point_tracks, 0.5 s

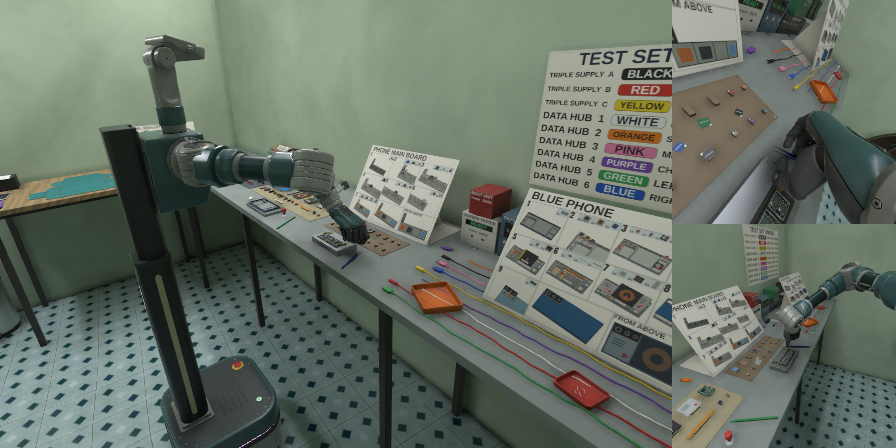R 63 68 1209, 11 92 38, 77 16 -61, 5, tips 17 32 106, 18 62 107, 6 44 74, -10 41 65, -22 39 59. Base. Camera 565, -5 -92 -39
0: (350.9, 209.5, 1.163)
1: (351.2, 243.0, 1.216)
2: (357.5, 244.5, 1.201)
3: (0.017, 0.032, 0.106)
4: (0.018, 0.062, 0.107)
5: (0.006, 0.044, 0.074)
6: (-0.010, 0.041, 0.065)
7: (-0.022, 0.039, 0.059)
base: (0.000, 0.000, 0.000)

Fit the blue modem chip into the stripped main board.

0: (359.5, 200.0, 1.259)
1: (359.5, 231.4, 1.313)
2: (365.2, 232.7, 1.297)
4: (0.018, 0.061, 0.107)
6: (-0.010, 0.041, 0.066)
7: (-0.021, 0.039, 0.059)
